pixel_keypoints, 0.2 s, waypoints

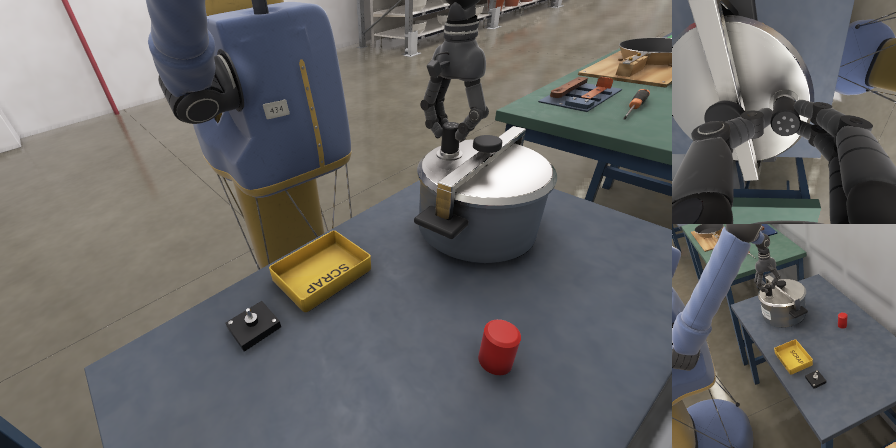R 248 -203 791, 10 80 59, -60 -43 68, 25, tips 0 -24 175, 15 22 177, -15 24 177. Base. Camera 1322, -10 -80 -59

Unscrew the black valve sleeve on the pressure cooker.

R619269504622355520607356486t500535482i500474489m500473490 B500500500
